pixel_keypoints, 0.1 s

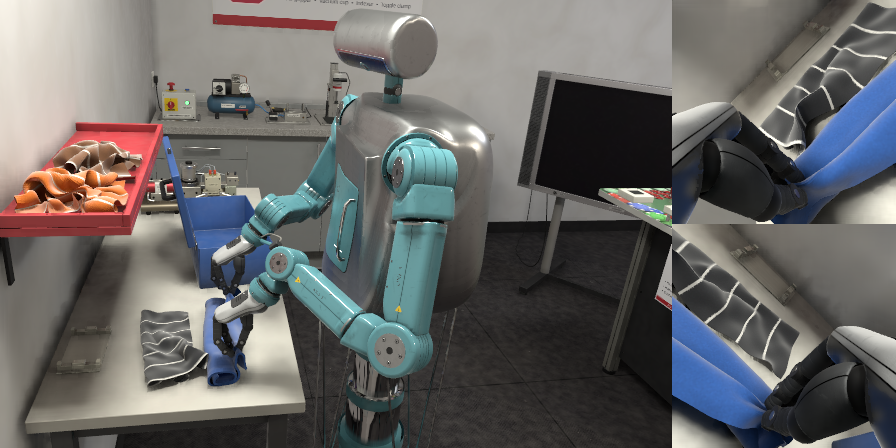R -264 158 1422, -7 93 37, -98 0 -20, 0, tips 15 38 125, 20 52 126, 5 51 125. L -213 256 1206, -7 93 37, 98 -1 19, 0, tips 15 -36 125, 21 -52 126, 4 -50 126. Base. Camera 768, 6 -93 -37

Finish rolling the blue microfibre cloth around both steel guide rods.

R387531501389598500381598500t503522491i500484493m500495497 L393610500394686499387686499t503476491i498517492m501509495
